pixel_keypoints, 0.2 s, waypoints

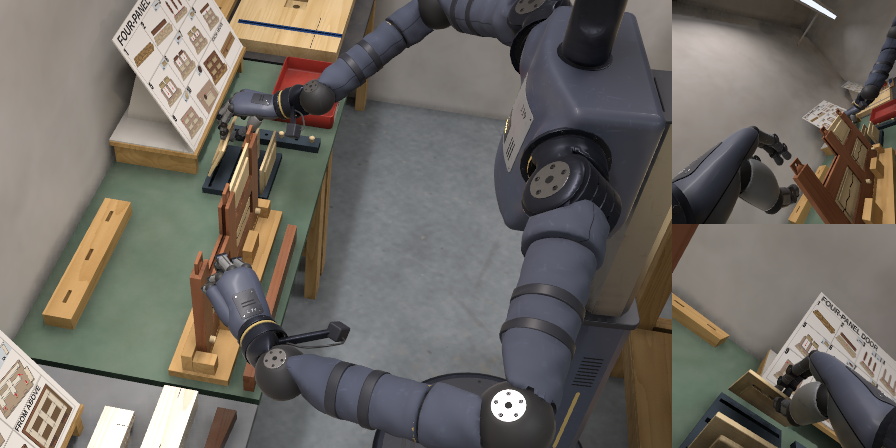R -230 -193 1855, -52 54 66, -84 -47 -28, 1, tips 15 38 124, 23 54 125, 6 54 125, -10 43 56, -22 41 51. L -159 97 1320, -37 3 93, 28 96 9, 35, tips 15 -22 125, 24 -72 126, 6 -72 125, -9 -40 66, -21 -39 60. Camera 2125, 5 -70 -71

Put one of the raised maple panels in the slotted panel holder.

R418317503396372503390366504t501511496i499493497m500495497r500500500l501499501 L418600500t500500500i500501500m500501500r500500500l500500500
